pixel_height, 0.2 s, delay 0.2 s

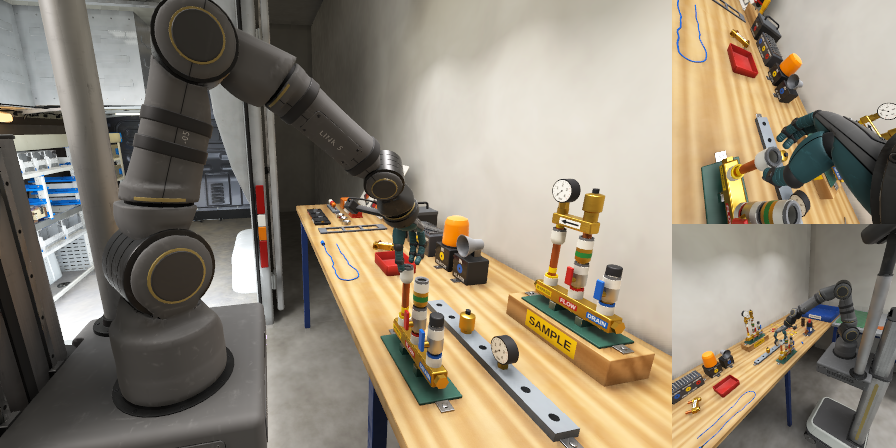R 142 257 639, 2 100 1, 68 -2 73, 38, tips 12 14 104, 20 64 105, 6 64 105. Base. Camera 447, 0 27 96, 100 1 0

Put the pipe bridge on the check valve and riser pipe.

R408243228500500500501t501500500i500501500m500500500 B500500500
